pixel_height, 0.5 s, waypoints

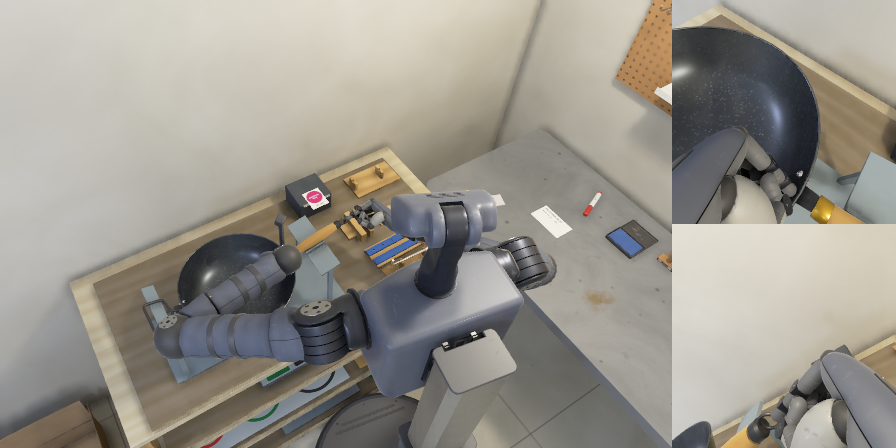R 65 1245 1008, -95 22 -20, -23 -8 97, 0, tips 21 44 80, 17 49 125, 6 43 75, -10 40 66, -22 38 60. L -117 1284 891, 39 75 53, 91 -40 -10, 0, tips 21 -44 80, 17 -50 125, 6 -44 74, -10 -40 66, -22 -39 60. Base. Camera 1478, 1 78 62, 100 -2 0

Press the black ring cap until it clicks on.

R346220230500499500500t500500500i499499500m500500501r500499500l500500500 L287256194500501499500t500500500i500502499m500500500r500500500l500500501 B500500500
